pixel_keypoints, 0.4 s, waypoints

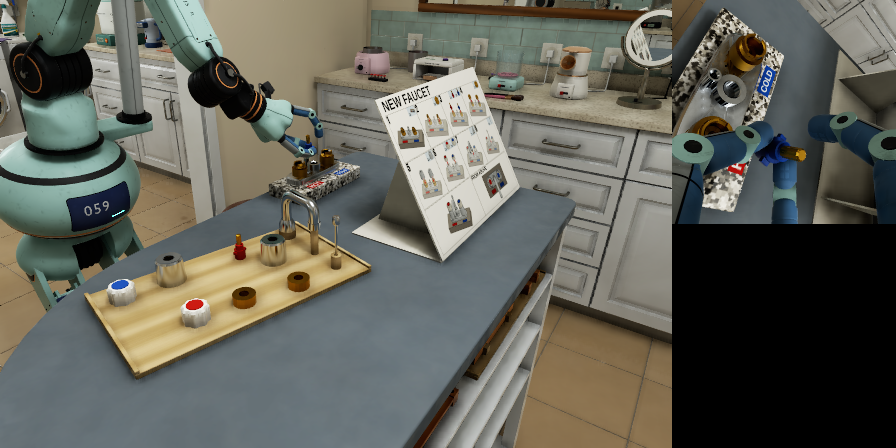R -58 -174 1080, 65 34 68, 71 3 -70, 26, tips 0 -17 147, 24 14 146, -15 9 147. Camera 1292, 0 -89 -45

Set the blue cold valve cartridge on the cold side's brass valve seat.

R453326541477370542488366559t500506498i500500500m505493497
